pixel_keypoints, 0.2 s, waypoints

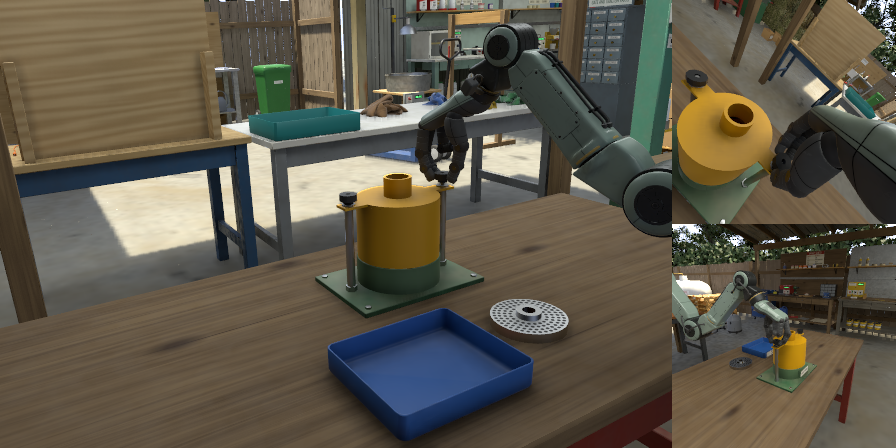R 205 -99 1076, 5 95 32, -66 -21 72, 23, tips 20 34 148, 31 76 150, 8 77 150, -13 49 76. Camera 459, -4 -95 -32

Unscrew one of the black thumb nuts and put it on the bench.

R605325500611420505598418493t502517496i498490497m499491497r500500498
